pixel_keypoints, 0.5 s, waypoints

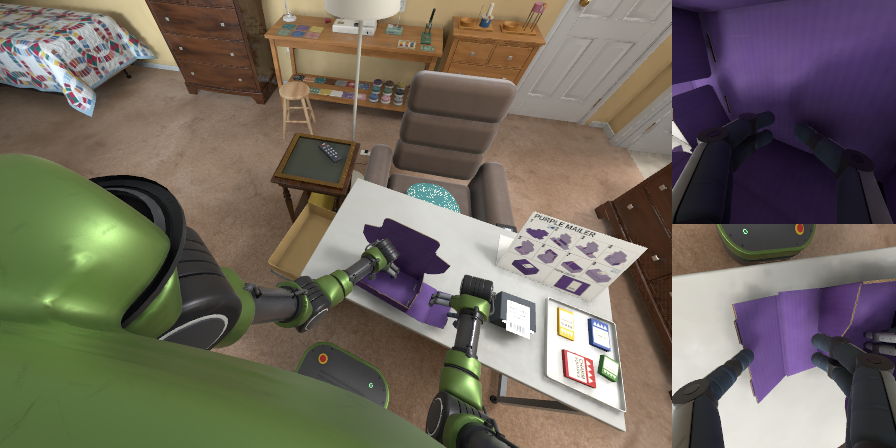R 387 308 896, -30 35 89, -80 -60 -4, 63, tips 0 -42 145, 12 38 147, -12 38 147. L 220 202 1019, 48 55 68, -72 -20 67, 22, tips 0 20 144, 12 -19 146, -12 -19 147. Base. Camera 1713, 0 -54 -84

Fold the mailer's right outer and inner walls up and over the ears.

R612604509599619503584605511t500517499i500500500m500500500 L539555512542570520558578500t500531504i500500499m500500500 B500500500
